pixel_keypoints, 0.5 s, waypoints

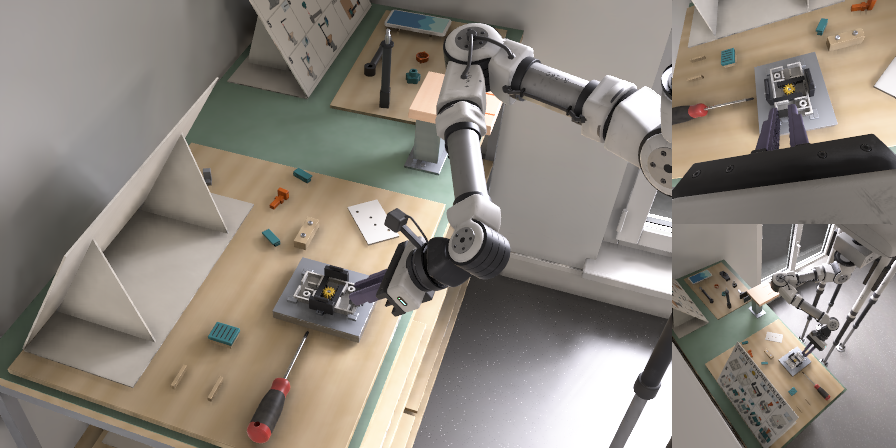R 39 104 1213, -69 31 66, 35 -65 67, 13. Base. Camera 1841, 0 -72 -70

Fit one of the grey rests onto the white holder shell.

R583573502523611506527598499 B500500500
